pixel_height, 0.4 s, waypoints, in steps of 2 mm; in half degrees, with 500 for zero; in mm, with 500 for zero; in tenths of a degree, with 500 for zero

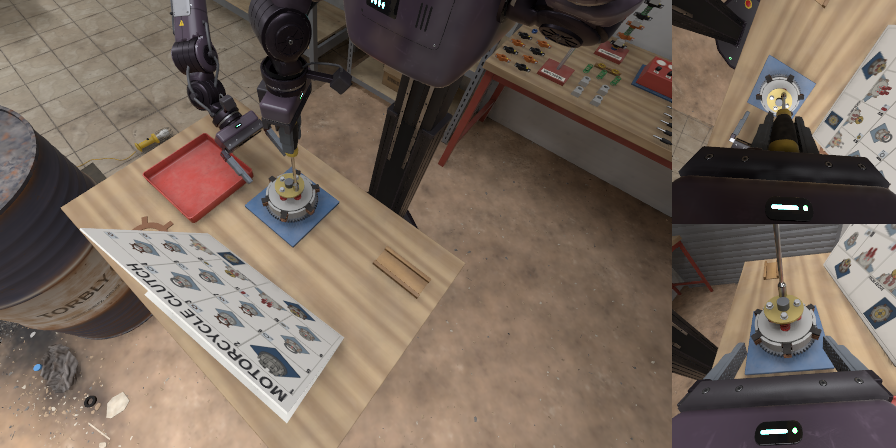R -150 603 490, 64 54 -55, -66 0 -75, 110. L -66 434 414, -1 100 1, -28 0 -96, 29. Base. Camera 1539, 4 88 47, 100 -4 0

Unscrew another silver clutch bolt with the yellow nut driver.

R265164468 L290138553500396500471 B500500500
